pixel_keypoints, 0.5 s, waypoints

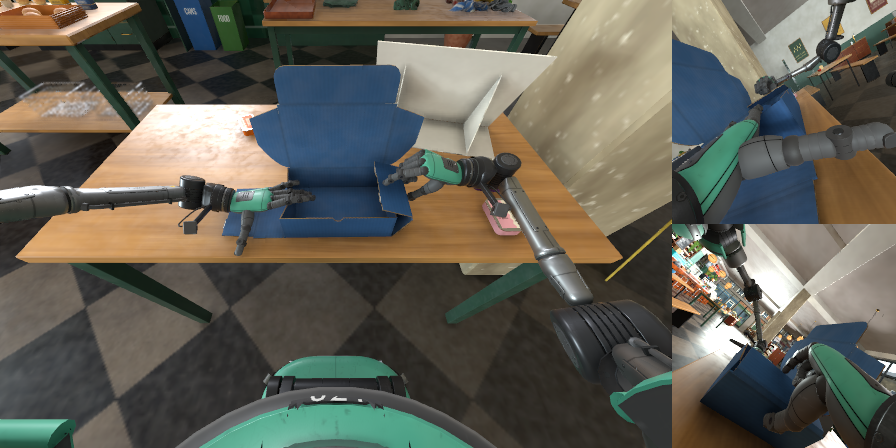R 140 -82 523, -76 31 57, -65 -40 -65, 45, tips 15 1 124, 15 80 126, 6 44 74, -10 40 66, -22 39 60. L -134 4 584, 55 55 63, -83 40 38, 96, tips 118 6 48, 16 -153 81, 3 -157 96, -19 -145 96, -35 -136 60. Base. Head 0 46. Camera 1262, 0 -58 -81

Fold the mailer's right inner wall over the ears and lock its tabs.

R600404486557451487548442532t500516500i501497499m500500500r500500500l501500500 L413461521432518511465491519t499501500i501501502m501501502r499501501l500500501 B500500500
